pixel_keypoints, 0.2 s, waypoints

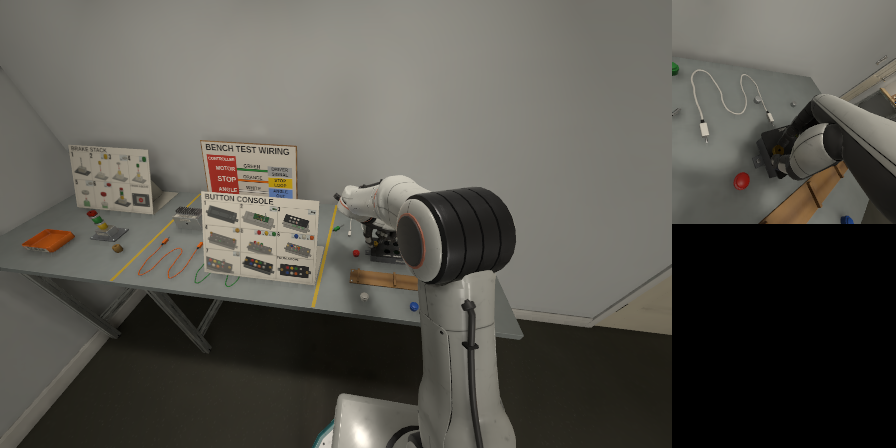R 156 69 909, 0 75 67, 84 -36 40, 7, tips 22 45 177, 22 84 178, 10 64 89, -14 61 79, -31 60 72. Base. Head 8 41. Camera 1578, 0 -75 -66

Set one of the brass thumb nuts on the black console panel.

R543491501537527504541525497t502512497i502490497m500500500r500500499l501499501 B500499500 E499500
